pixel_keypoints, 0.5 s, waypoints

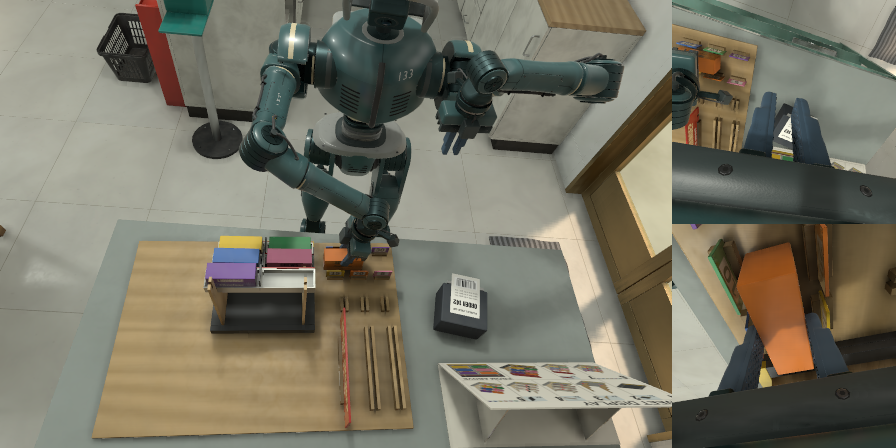R 24 84 1169, -33 52 79, 5 84 -53, 38. L 263 -173 975, -9 53 84, 99 1 11, 16. Base. Camera 1086, 9 -54 -84

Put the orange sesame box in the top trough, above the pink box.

R525501472508524472510547476 L632327500
